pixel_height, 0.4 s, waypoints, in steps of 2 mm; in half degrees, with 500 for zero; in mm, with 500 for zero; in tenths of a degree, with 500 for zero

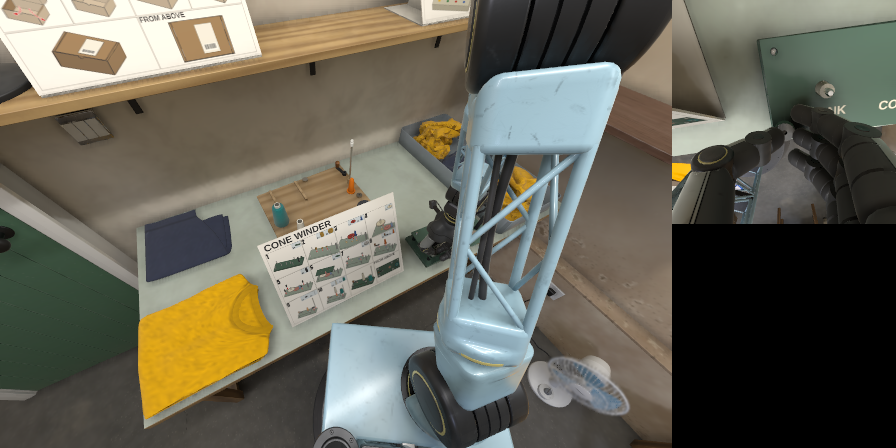R 333 732 429, 1 100 0, 97 -1 25, 9, tips 0 -12 172, 30 16 178, 0 21 179, -30 17 178. Base. Camera 1596, 0 81 59, 100 0 0

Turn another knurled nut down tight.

R432249429500591499498t500496502i500499499m500495499r500499500 B500500500
